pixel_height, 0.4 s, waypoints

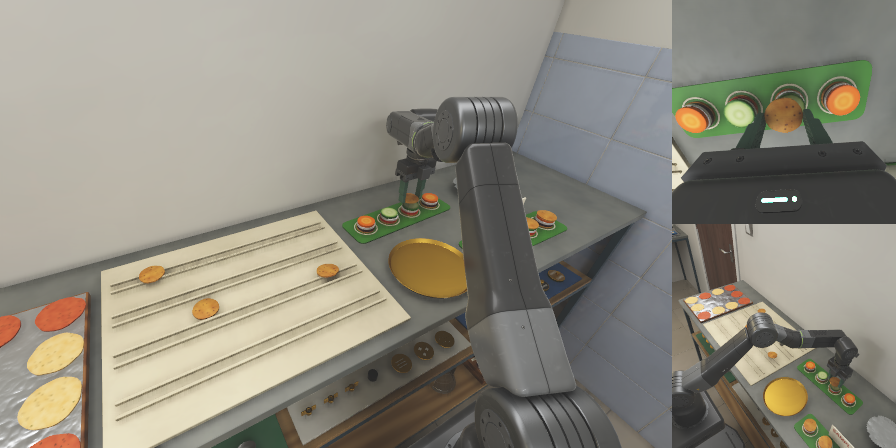R 246 533 868, 0 100 0, 87 0 49, 54. Base. Camera 601, 2 60 80, 100 -3 0

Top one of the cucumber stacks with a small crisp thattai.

R412195062500500500499 B500500500
